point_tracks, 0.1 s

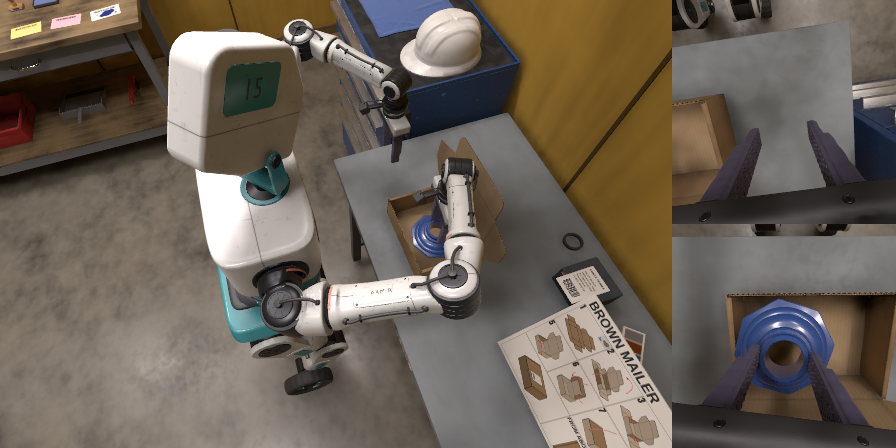R 283 13 1121, 5 50 87, -14 -86 50, 61. L 169 -227 1248, 6 48 87, -29 -83 48, 60. Base. Camera 1928, -6 -49 -87
0: (445.5, 204.4, 1.017)
1: (441.4, 240.5, 1.100)
2: (433.6, 215.2, 1.141)
10: (392.3, 121.9, 1.143)
11: (385.3, 139.8, 1.267)
12: (394.5, 159.0, 1.229)
base: (0.000, 0.000, 0.000)

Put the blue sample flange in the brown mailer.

0: (439.9, 187.6, 1.042)
1: (437.4, 222.1, 1.129)
2: (428.2, 201.4, 1.164)
10: (392.2, 121.8, 1.143)
11: (385.3, 139.8, 1.266)
12: (394.5, 158.9, 1.228)
